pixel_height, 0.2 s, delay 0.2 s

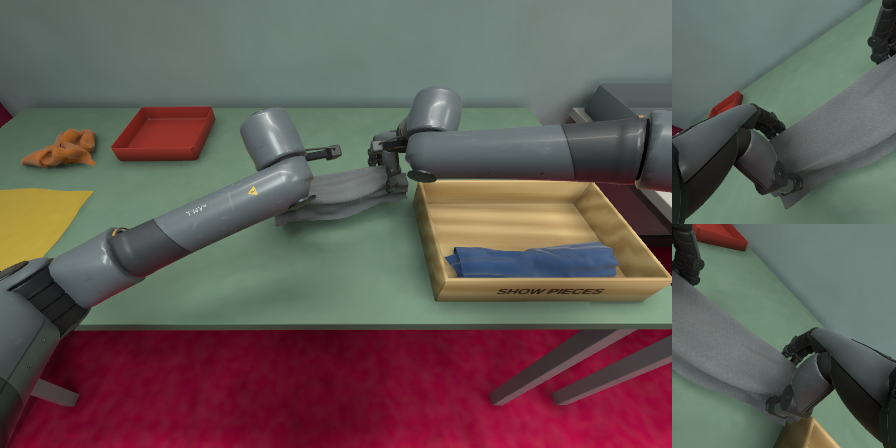R 104 442 529, -1 100 -1, -27 0 96, 59, tips 16 10 123, 27 86 125, 6 85 125, -15 79 121. L -97 442 476, 2 100 0, 27 -1 -96, 59, tips 17 -8 124, 27 -83 124, 6 -83 125, -15 -76 121. Base. Head 0 49. Camera 534, 0 75 66, 100 0 0

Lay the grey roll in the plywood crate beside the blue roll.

R390163128500500500485t501512500i499492500m500495499r500500500 L290180128500500500485t501486500i499507500m500506499r500500500 B500500500 E500500
